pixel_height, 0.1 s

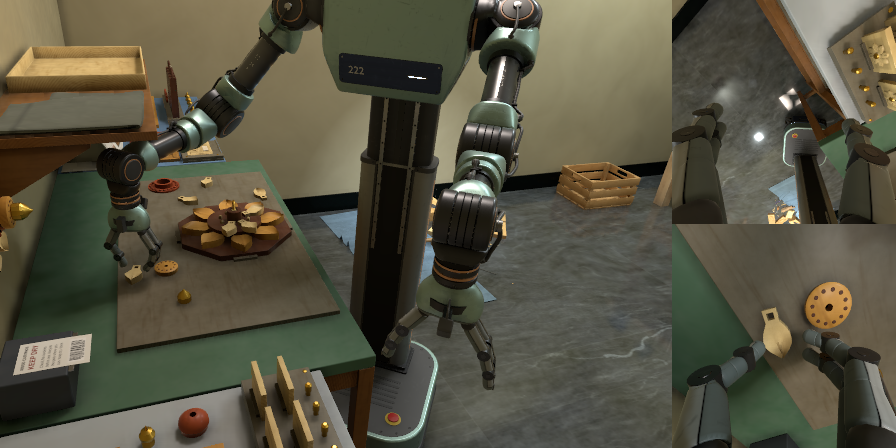R -424 664 1026, 1 100 0, 100 -1 -7, 41, tips 0 -30 145, 12 28 146, -12 28 146. L 178 529 588, 0 100 0, -94 0 33, 126, tips 0 75 145, 12 -74 147, -12 -74 147. Base. Camera 720, 2 47 88, 100 -5 0

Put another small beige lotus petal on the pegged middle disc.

R129264051500503502499t500500500i500501500m500499500 L437360191500500500500 B500500500
